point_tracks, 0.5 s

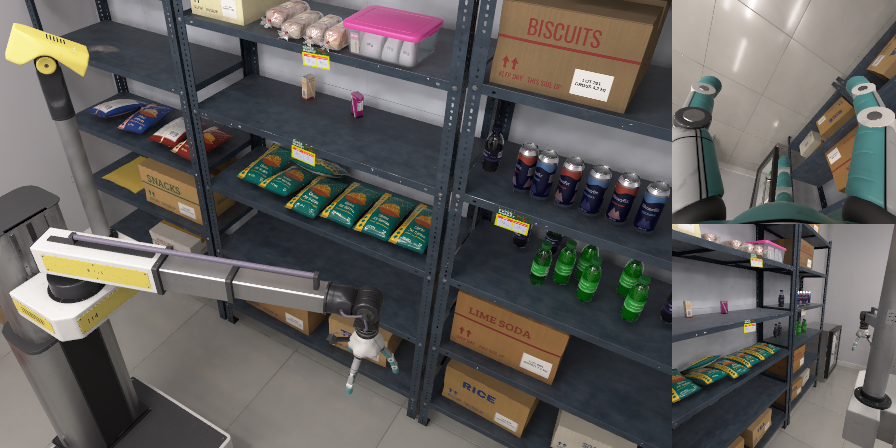R 80 391 1579, 0 78 62, 54 -52 66, 142, tips 0 -82 147, 71 41 147, -71 41 147. Camera 2312, 0 -78 -62
0: (365.6, 337.7, 1.504)
1: (348.7, 388.1, 1.525)
2: (378.9, 347.1, 1.632)
3: (0.000, -0.082, 0.147)
4: (0.071, 0.041, 0.147)
5: (-0.071, 0.041, 0.147)

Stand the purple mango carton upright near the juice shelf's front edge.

0: (366.4, 322.5, 1.469)
1: (349.1, 374.4, 1.489)
2: (379.9, 333.4, 1.596)
